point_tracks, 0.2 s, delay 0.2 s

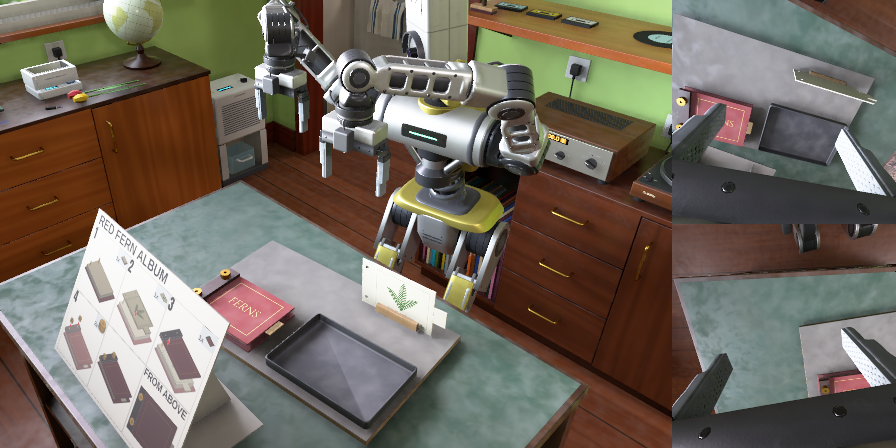R -122 -239 1403, -1 83 56, 82 33 -48, 110. L 32 -83 1141, -1 83 56, 82 33 -47, 110. Base. Camera 1718, 1 -83 -56
0: (279.4, 68.1, 1.336)
1: (260.3, 112.1, 1.434)
2: (304.2, 126.0, 1.372)
10: (353.9, 119.0, 1.074)
11: (382.1, 188.8, 1.110)
12: (324.1, 168.5, 1.172)
base: (0.000, 0.000, 0.000)

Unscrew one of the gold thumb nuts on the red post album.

0: (279.5, 67.9, 1.337)
1: (260.4, 112.0, 1.435)
2: (304.3, 125.7, 1.373)
10: (353.8, 118.8, 1.074)
11: (382.1, 188.6, 1.110)
12: (324.1, 168.5, 1.172)
base: (0.000, 0.000, 0.192)
